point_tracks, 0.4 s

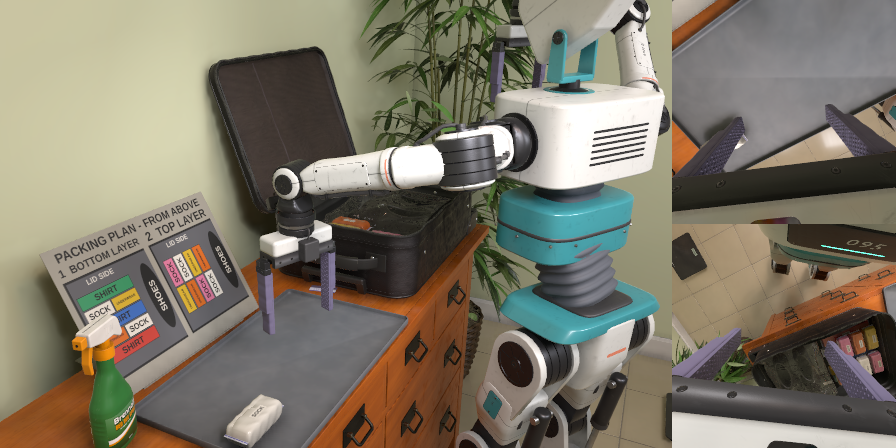R 445 -318 1529, 0 94 35, -86 18 -48, 128. L -68 167 1146, 1 94 35, 76 -23 61, 124. Base. Camera 687, 0 -94 -35
0: (520.3, 43.8, 1.488)
1: (536.3, 92.0, 1.565)
2: (493.1, 96.6, 1.494)
10: (296.2, 253.5, 1.104)
11: (327.8, 301.0, 1.190)
12: (265.9, 326.2, 1.102)
base: (0.000, 0.000, 0.000)

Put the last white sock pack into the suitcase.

0: (520.3, 43.9, 1.487)
1: (536.3, 92.1, 1.565)
2: (493.1, 96.7, 1.494)
10: (271.6, 288.6, 1.026)
11: (301.2, 333.9, 1.122)
12: (244.8, 370.5, 1.014)
